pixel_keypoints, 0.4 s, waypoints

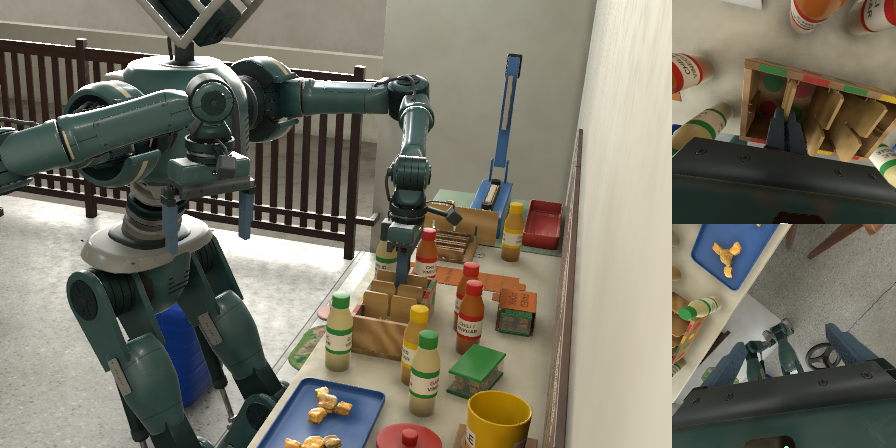R -188 20 1201, -6 94 34, -80 16 -58, 110. L 125 105 1529, -5 94 34, -28 32 -91, 3. Base. Camera 703, 5 -94 -35

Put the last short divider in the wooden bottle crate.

R374402500411508500333530500 L570493500562588496567576505 B499500500
